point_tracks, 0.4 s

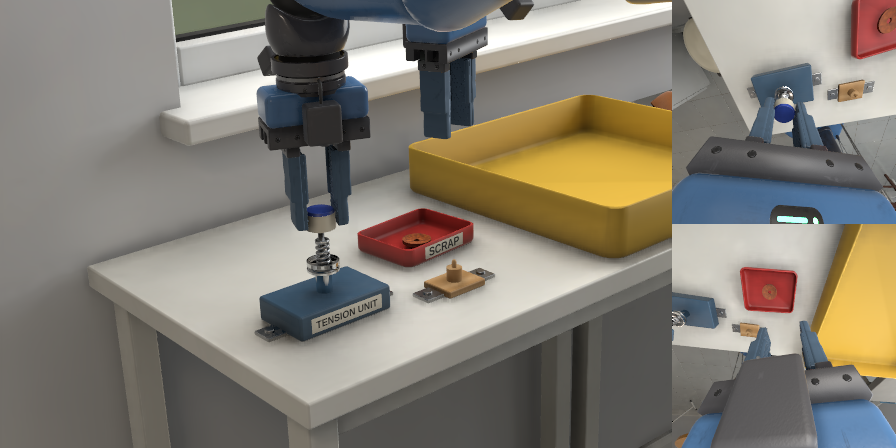R 122 -112 1208, 6 93 35, 54 -33 77, 44. L -16 -12 1065, 6 93 35, 97 -14 22, 28. Base. Camera 472, -5 -93 -35
0: (445.7, 7.6, 1.165)
1: (434.1, 126.8, 1.183)
2: (461.7, 111.7, 1.233)
10: (310.4, 87.5, 1.023)
11: (343.0, 207.3, 1.070)
12: (293.7, 214.4, 1.060)
base: (0.000, 0.000, 0.000)

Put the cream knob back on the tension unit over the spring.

0: (445.9, 7.5, 1.165)
1: (434.1, 126.7, 1.183)
2: (461.6, 111.7, 1.232)
10: (310.7, 96.0, 1.026)
11: (329.0, 218.7, 1.067)
12: (308.3, 218.7, 1.070)
